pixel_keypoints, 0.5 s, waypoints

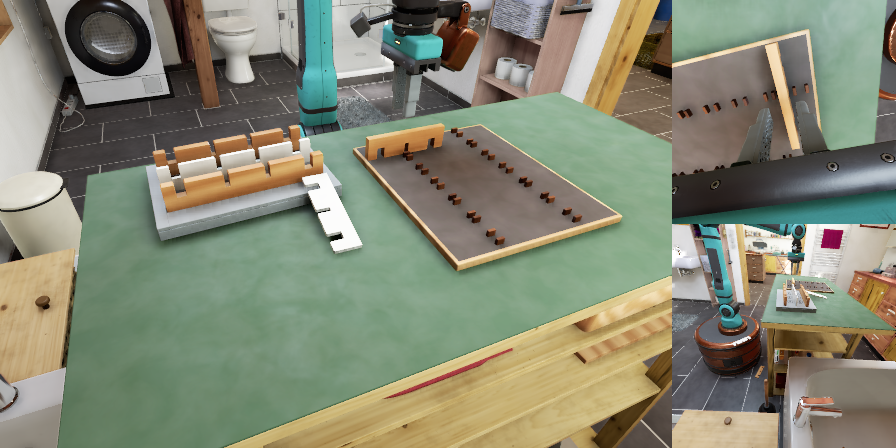R 117 -205 732, -1 79 61, -38 -57 73, 27. Base. Camera 1253, 0 -79 -62

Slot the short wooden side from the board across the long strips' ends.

R593222526591336525578322524 B500500500
